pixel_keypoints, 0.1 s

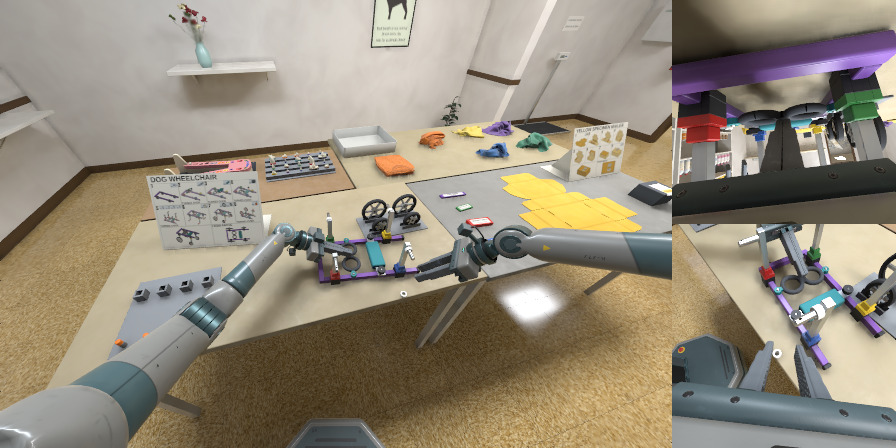R 268 152 702, -57 43 70, 48 -52 71, 35. L 46 110 860, 87 28 40, -12 -68 73, 0. Base. Head 0 43. Camera 710, 0 -73 -68

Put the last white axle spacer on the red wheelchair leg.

R614563560581596537579574538 L483531504511537509511547499 B500500500
